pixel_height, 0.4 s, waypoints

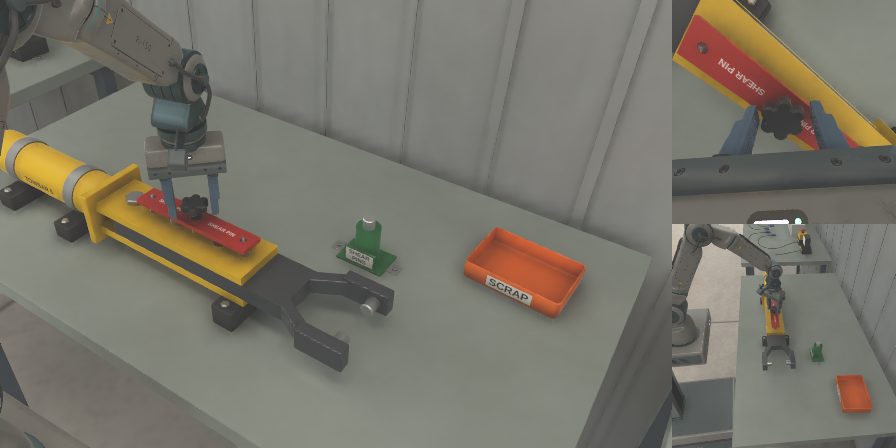R -203 615 796, 1 100 0, -98 1 -21, 53. Base. Camera 764, 2 63 78, 100 -3 0

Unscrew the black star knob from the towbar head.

R193207149501603501500 B500500500
